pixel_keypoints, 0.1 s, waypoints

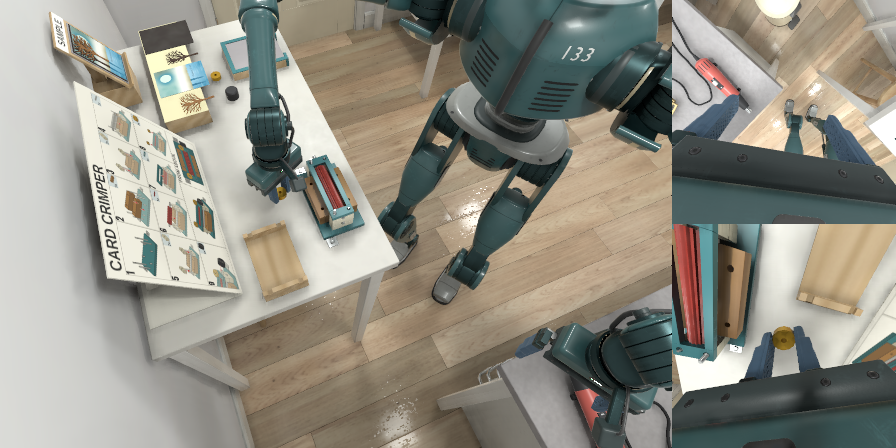R -121 -69 884, -2 46 89, -63 68 -37, 26. L 328 222 598, -1 46 89, -79 -54 27, 110. Base. Camera 832, 1 -46 -89

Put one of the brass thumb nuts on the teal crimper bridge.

R446394464453441464450453472 L772706499682684499765769499 B500500500
